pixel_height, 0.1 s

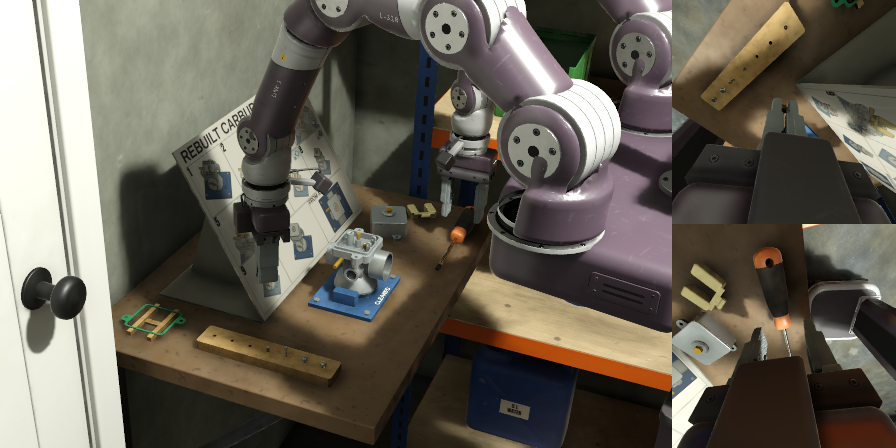R 250 789 1499, 0 100 -1, 91 0 -41, 50. L -83 742 1201, 0 100 -1, -28 0 96, 8. Base. Camera 852, 1 48 88, 100 -3 0

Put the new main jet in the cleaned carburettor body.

R461210063 L287248132500455500498 B500500500
